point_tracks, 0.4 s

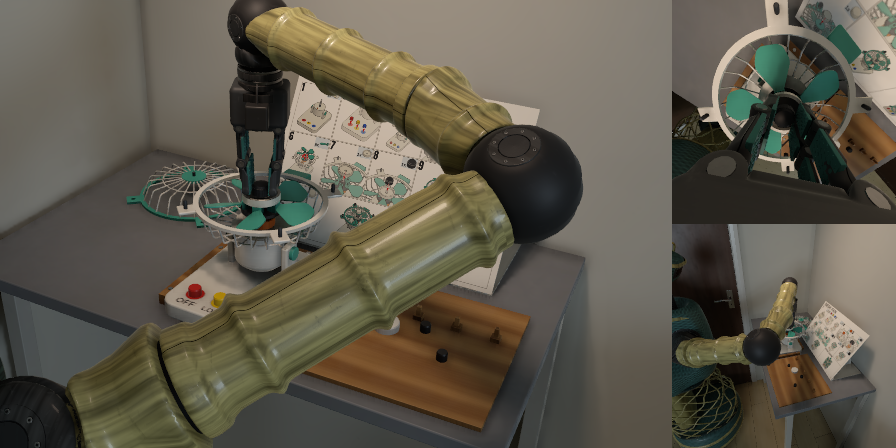R -111 -70 1226, -4 87 48, 100 5 -2, 25. Camera 1543, 4 -87 -49
0: (259.5, 99.9, 1.168)
1: (245.0, 175.4, 1.226)
2: (275.3, 177.0, 1.225)

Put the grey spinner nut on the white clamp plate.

0: (259.9, 100.7, 1.169)
1: (253.6, 172.7, 1.238)
2: (267.3, 181.3, 1.215)
